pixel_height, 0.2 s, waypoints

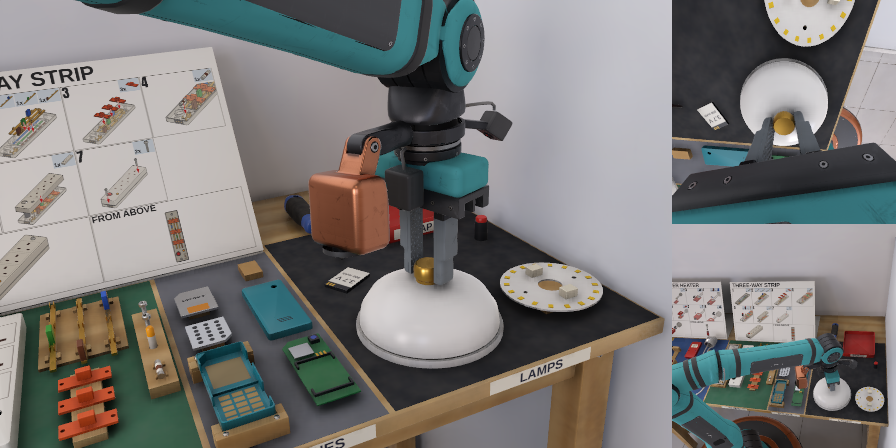R 75 297 570, 0 100 0, 68 0 -74, 31. Camera 369, -3 39 92, 100 7 0

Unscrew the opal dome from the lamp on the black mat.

R427264072500516500513
